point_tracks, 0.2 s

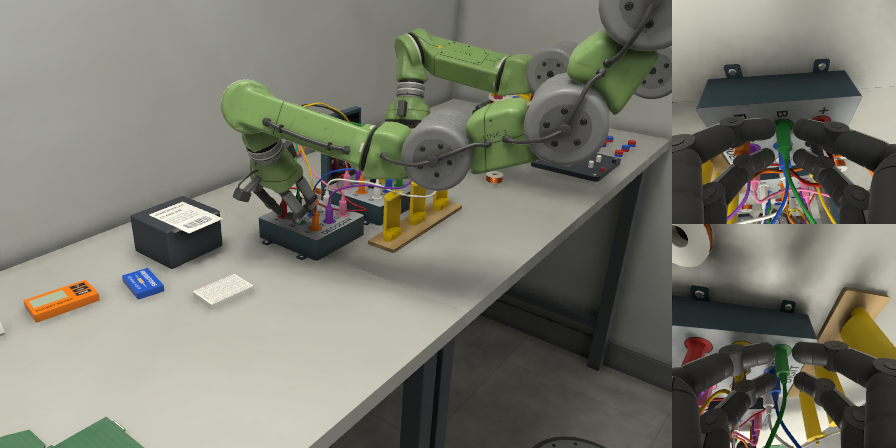R 145 -120 1365, -9 100 1, 90 9 -42, 11, tips 18 -14 131, 18 14 130, -18 16 146, -18 -15 146. L -79 -25 1173, 23 62 75, -74 -39 55, 12, tips 18 14 131, 18 -14 130, -18 -15 146, -18 16 146. Base. Camera 560, 0 -90 -43
0: (407.8, 111.0, 1.364)
1: (395.7, 166.5, 1.372)
2: (409.6, 167.2, 1.358)
3: (0.018, -0.014, 0.131)
4: (0.018, 0.014, 0.130)
5: (-0.018, 0.016, 0.146)
6: (-0.018, -0.015, 0.146)
10: (272.1, 164.3, 1.083)
11: (285.8, 206.2, 1.182)
12: (297.9, 212.7, 1.164)
13: (0.018, 0.014, 0.131)
14: (0.018, -0.014, 0.130)
15: (-0.018, -0.015, 0.146)
16: (-0.018, 0.016, 0.146)
base: (0.000, 0.000, 0.000)

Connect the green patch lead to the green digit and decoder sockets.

0: (407.6, 109.6, 1.364)
1: (395.5, 165.1, 1.371)
2: (409.5, 165.8, 1.358)
3: (0.018, -0.014, 0.130)
6: (-0.018, -0.017, 0.147)
10: (271.6, 162.6, 1.081)
11: (285.3, 204.7, 1.180)
12: (297.5, 211.2, 1.162)
13: (0.018, 0.014, 0.130)
15: (-0.018, -0.017, 0.146)
